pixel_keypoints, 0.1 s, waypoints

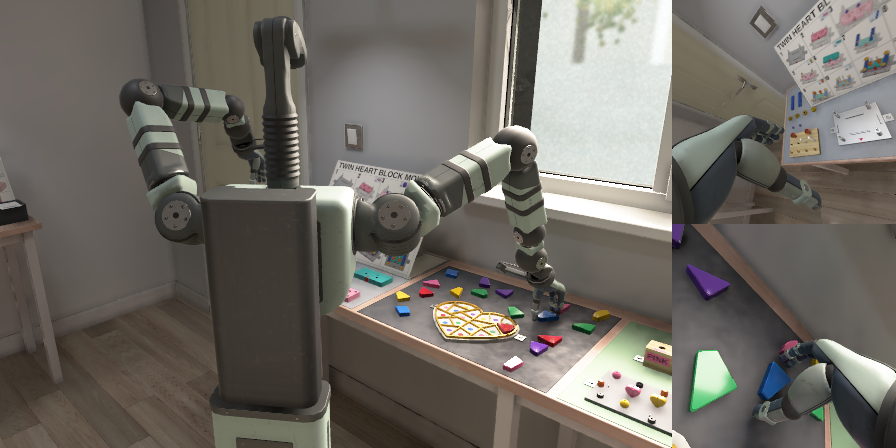R 531 224 1358, 2 95 30, 83 -19 53, 66, tips 13 1 105, 20 79 106, 5 79 105, -8 34 56. L -225 -118 1531, 2 95 31, -16 30 -94, 81, tips 13 10 103, 18 -89 104, 3 -89 105, -11 -90 102. Base. Camera 661, -2 -95 -31

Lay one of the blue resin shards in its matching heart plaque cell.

R711569502698640506714629498t500512500i500490500m500488500r500500500 L418375500416443500426431500 B500500500
